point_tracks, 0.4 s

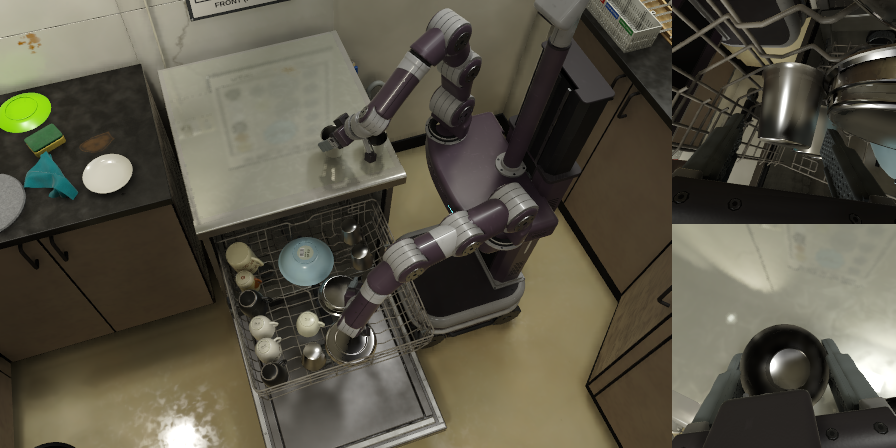R -8 -243 1695, -46 8 88, 66 -63 41, 73. L 102 183 1828, 27 -39 88, -96 -7 26, 76. Base. Camera 2241, 0 -53 -85
0: (352.9, 127.7, 1.589)
1: (321.0, 146.7, 1.676)
2: (342.9, 127.8, 1.714)
10: (359.2, 302.9, 1.723)
11: (353.2, 281.4, 1.841)
12: (384.1, 284.6, 1.816)
base: (0.000, 0.000, 0.000)

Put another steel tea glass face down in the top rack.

0: (357.7, 122.0, 1.550)
1: (322.9, 145.5, 1.621)
2: (342.1, 132.4, 1.670)
10: (350.1, 316.7, 1.645)
11: (339.4, 289.4, 1.756)
12: (374.1, 292.5, 1.739)
